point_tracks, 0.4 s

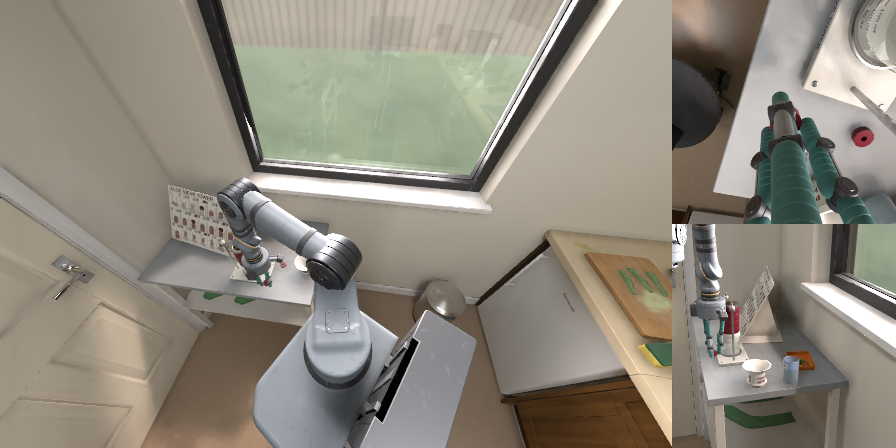R -308 256 992, -1 67 75, -82 -44 38, 28. Base. Camera 988, 0 -67 -75
0: (258.8, 266.6, 0.903)
1: (269.2, 283.6, 0.983)
2: (261.7, 277.9, 1.001)
base: (0.000, 0.000, 0.000)

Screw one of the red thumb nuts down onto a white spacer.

0: (240.9, 253.7, 0.835)
1: (253.5, 272.1, 0.918)
2: (246.3, 268.4, 0.930)
